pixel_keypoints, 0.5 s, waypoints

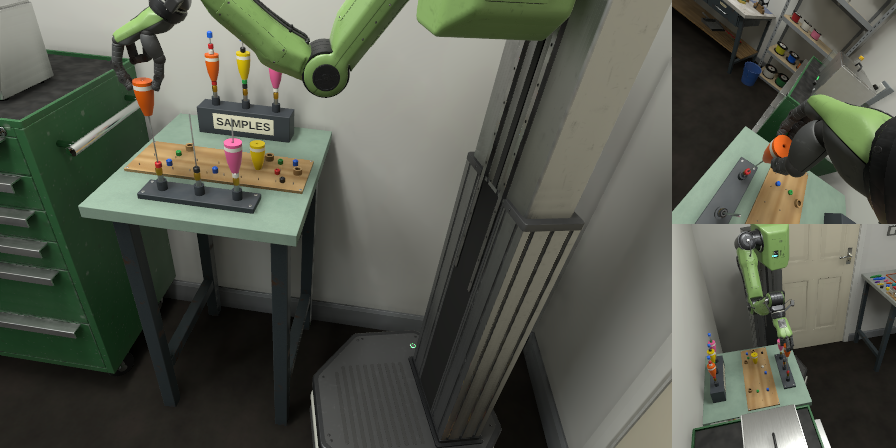R -368 -269 845, -9 81 58, -100 -10 -1, 31, tips 15 23 124, 24 69 125, 7 70 125, -10 41 61. Base. Camera 548, 7 -81 -59

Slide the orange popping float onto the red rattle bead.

R306261564325352559307349559t501504499i500497499m500499500r500500501 B500500500
